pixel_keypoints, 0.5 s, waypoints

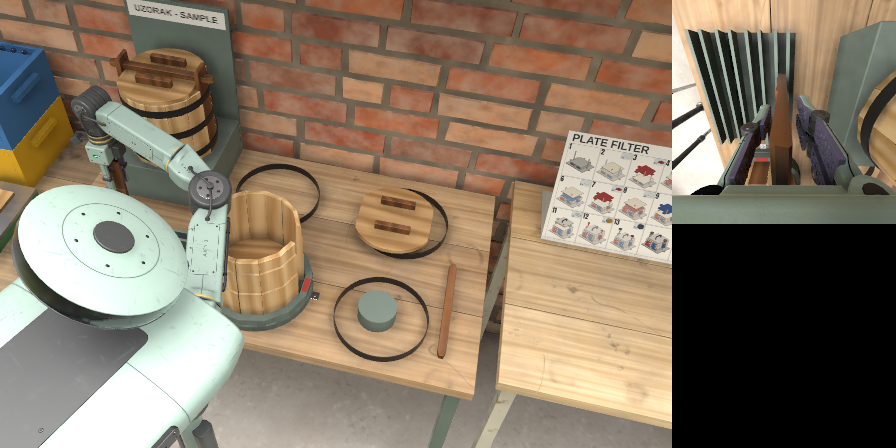R -574 -115 1705, -3 66 75, 23 -73 65, 33. Base. Camera 1423, 3 -66 -75

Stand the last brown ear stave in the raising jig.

R270381500279436506282429493
